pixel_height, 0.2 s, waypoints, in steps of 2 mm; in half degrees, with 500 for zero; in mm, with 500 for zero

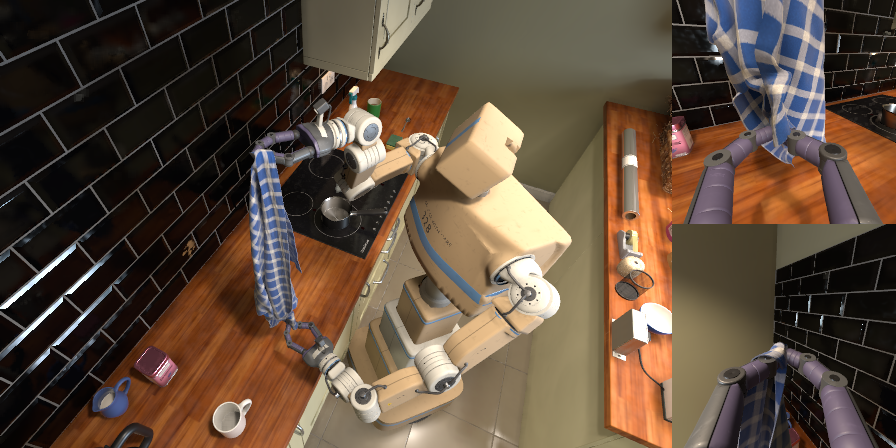R -130 456 551, -84 -9 -53, -53 -1 85, 0, tips 0 -4 146, 0 6 147. L -98 1043 477, -66 7 74, 75 -1 67, 0, tips 0 -1 144, 0 -17 144. Camera 2165, 2 77 64, 100 -3 0

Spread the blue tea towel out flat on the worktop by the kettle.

R260153854499501501500t500524485i500462473 L293324561500500500500t500480486i500530483
